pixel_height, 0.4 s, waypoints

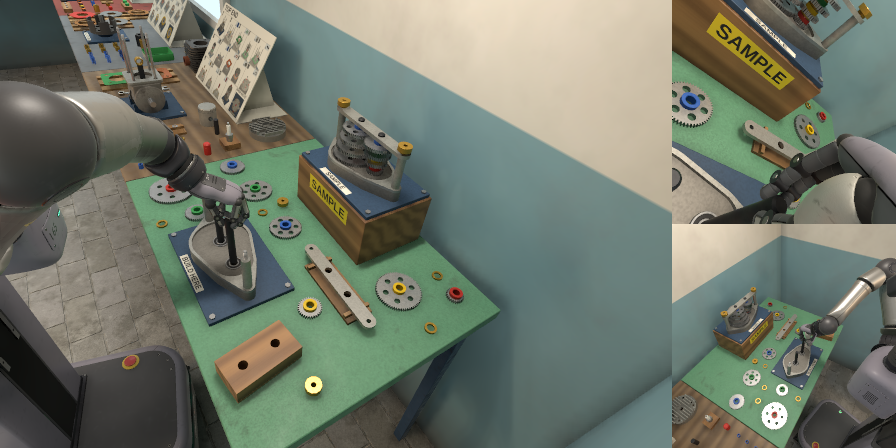R -152 487 529, 1 100 1, 99 -1 14, 7, tips 13 28 104, 20 47 105, 5 49 105, -8 36 46. Base. Camera 636, 7 67 74, 99 -10 0

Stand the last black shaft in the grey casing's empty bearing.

R228223141500500500493t500511497i499495498m500494497r500500500 B500500500
